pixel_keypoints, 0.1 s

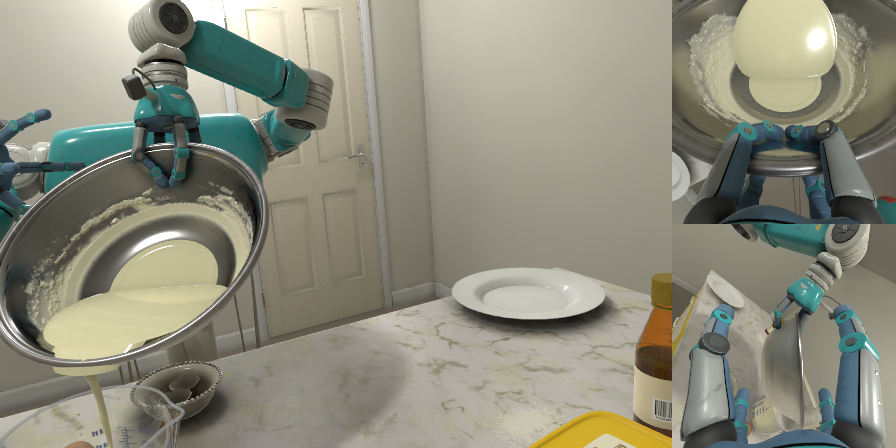R -405 -79 723, 100 -1 -10, -10 13 -99, 126, tips 0 -73 123, 72 0 123, 0 72 123, -72 0 123. L -221 -55 695, 8 100 -3, -79 4 -61, 8, tips 0 11 119, 9 0 119, 0 -10 119, -10 0 119. Camera 393, -10 -97 -22

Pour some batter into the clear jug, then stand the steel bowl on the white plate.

R141417503244413503177416503 L332303507328431502343433496t500483487i473500476m500528476r528500476
